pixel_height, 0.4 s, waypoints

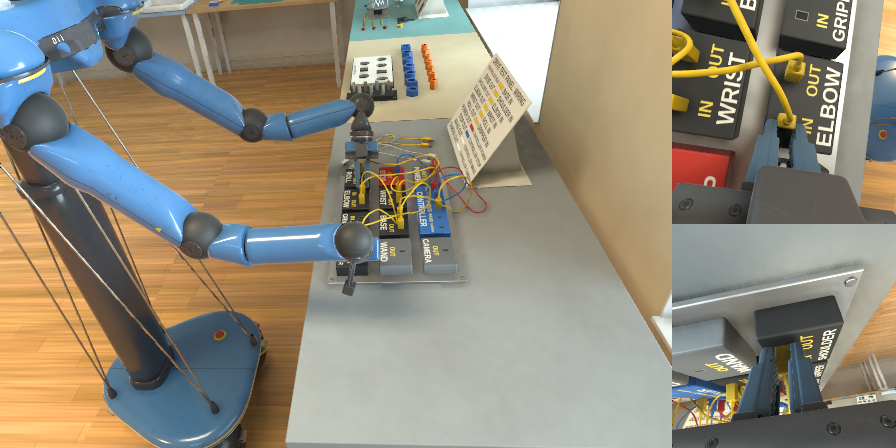R -13 745 861, 2 75 66, -100 -2 6, 15. L 10 745 1180, -6 86 -50, -100 -3 7, 15. Base. Camera 807, -6 60 80, 100 9 0

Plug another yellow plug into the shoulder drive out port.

R358254064500500501515 L362183063500500500515 B500500500
